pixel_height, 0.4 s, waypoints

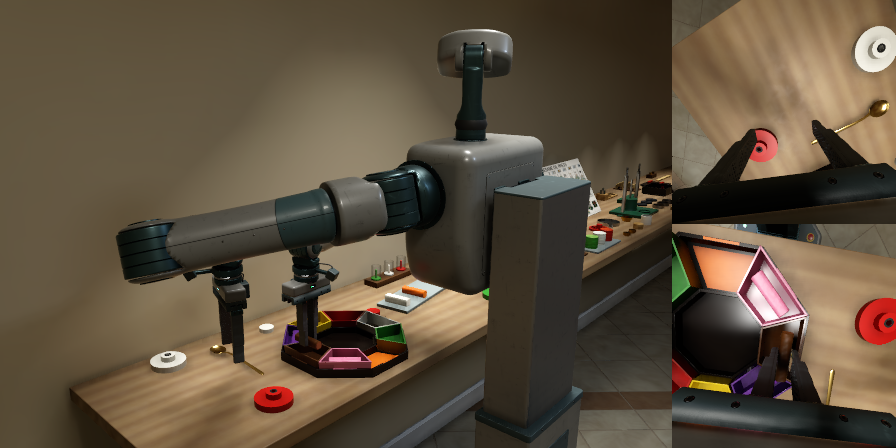R -81 693 1449, 0 100 0, -70 0 -71, 20. L -250 642 1299, 1 100 0, -41 1 91, 95. Base. Camera 764, 0 26 97, 100 1 0

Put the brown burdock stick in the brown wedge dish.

R308350037500500500498 L232347122 B500500500
